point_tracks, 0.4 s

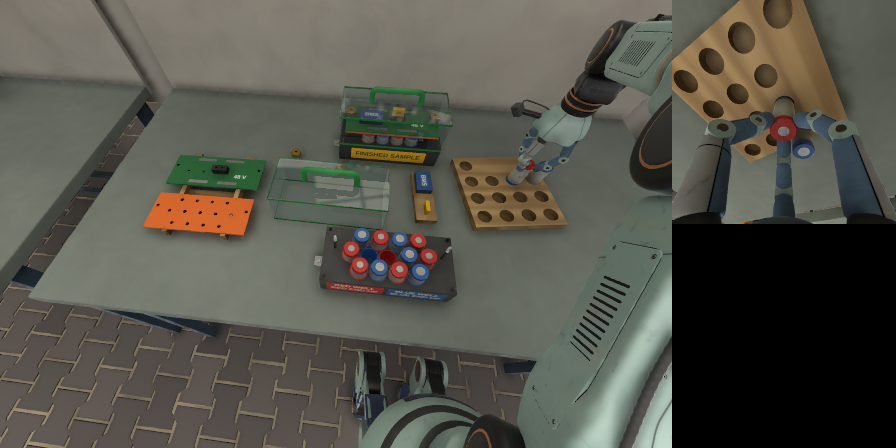R 463 -147 644, 0 51 86, 85 -45 27, 26, tips 0 -21 146, 18 11 147, -19 11 146. Base. Camera 1417, 0 -51 -86
0: (564.2, 119.8, 0.541)
1: (521.0, 165.6, 0.638)
2: (533.6, 158.1, 0.650)
3: (0.000, -0.021, 0.146)
4: (0.018, 0.011, 0.147)
5: (-0.019, 0.011, 0.146)
base: (0.000, 0.000, 0.000)

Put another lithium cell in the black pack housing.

0: (604.5, 73.8, 0.460)
1: (550.3, 132.9, 0.559)
2: (559.7, 127.6, 0.567)
3: (0.000, -0.008, 0.140)
4: (0.000, 0.000, 0.137)
5: (-0.003, 0.002, 0.138)
